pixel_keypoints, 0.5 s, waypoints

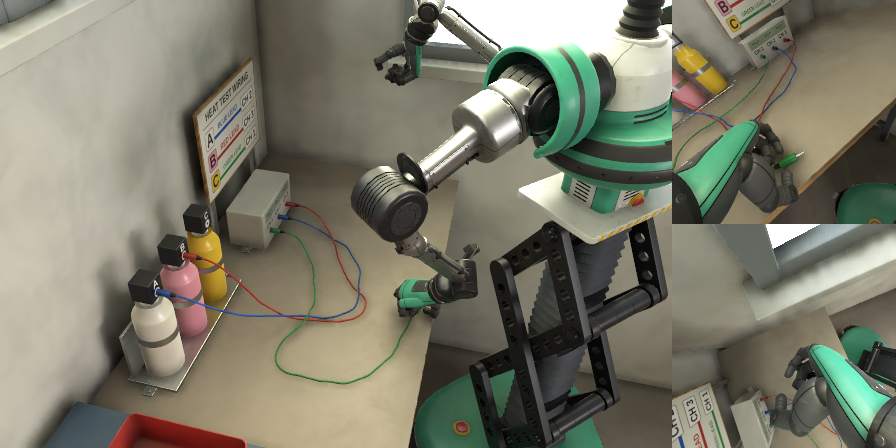R 111 -373 1501, -81 47 36, 55 35 76, 14, tips 17 26 106, 17 68 108, 7 43 74, -10 40 66, -21 39 60. L 186 200 1373, 9 68 73, 87 30 -38, 14, tips 17 -26 107, 17 -68 108, 6 -43 74, -10 -40 66, -22 -39 59. Base. Camera 989, 0 -80 -60

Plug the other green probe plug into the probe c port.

R584236500539271498547284502t500500500i500499500m500500500r500500499l500500500 L580584503585634504574627502t500496500i500504500m500500500r500500500l500500500 B500500500
